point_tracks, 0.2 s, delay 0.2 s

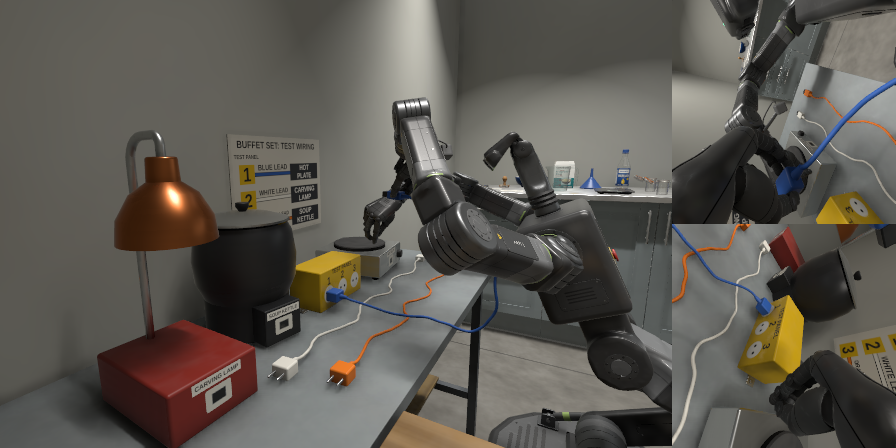R 116 42 1123, -27 85 46, -74 12 -66, 0, tips 15 46 122, 25 50 126, 5 49 125, -10 40 60, -21 40 54. L 161 -81 933, -38 77 51, -67 15 -73, 24, tips 14 -27 124, 23 -66 126, 6 -66 125, -10 -43 56, -22 -42 51. Base. Camera 379, -2 -98 -17
0: (385.9, 202.7, 1.068)
1: (375.0, 236.4, 1.130)
2: (370.6, 237.4, 1.116)
3: (0.015, 0.046, 0.122)
4: (0.025, 0.050, 0.126)
5: (0.005, 0.049, 0.125)
6: (-0.010, 0.040, 0.060)
7: (-0.021, 0.040, 0.054)
10: (422.0, 150.1, 0.872)
11: (393.4, 192.0, 0.917)
12: (402.8, 190.6, 0.949)
13: (0.014, -0.027, 0.124)
14: (0.023, -0.066, 0.126)
15: (0.006, -0.066, 0.125)
16: (-0.010, -0.043, 0.056)
17: (-0.022, -0.042, 0.051)
base: (0.000, 0.000, 0.000)

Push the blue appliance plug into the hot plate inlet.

0: (386.4, 201.5, 1.086)
1: (376.9, 235.5, 1.145)
2: (372.5, 236.4, 1.133)
3: (0.014, 0.043, 0.122)
4: (0.024, 0.050, 0.126)
5: (0.005, 0.050, 0.125)
6: (-0.010, 0.041, 0.060)
7: (-0.022, 0.040, 0.054)
10: (422.8, 154.2, 0.887)
11: (396.2, 195.0, 0.937)
12: (402.3, 194.0, 0.958)
13: (0.018, -0.054, 0.115)
14: (0.022, -0.050, 0.121)
15: (0.006, -0.055, 0.121)
16: (-0.011, -0.043, 0.055)
